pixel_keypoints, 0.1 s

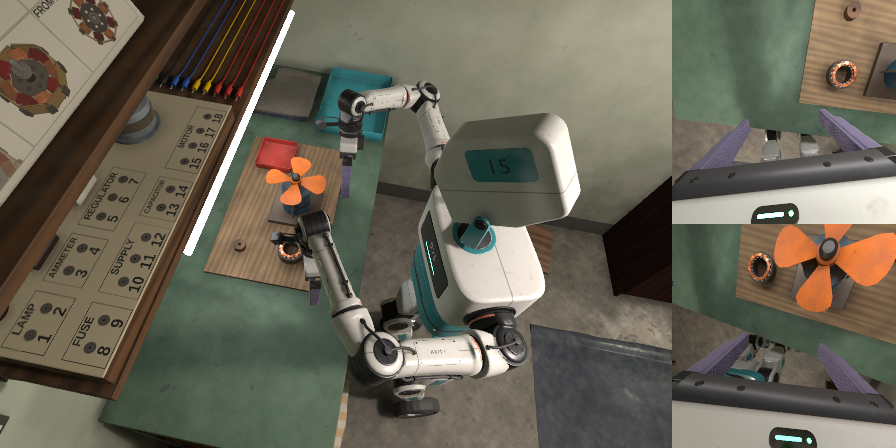R 31 -135 1311, -5 77 64, 6 -64 77, 128. L -63 143 1120, -6 54 84, -9 -84 53, 128. Base. Camera 2103, 6 -54 -84

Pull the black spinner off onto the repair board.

R507388497504458499505418498 L476546500 B500500500
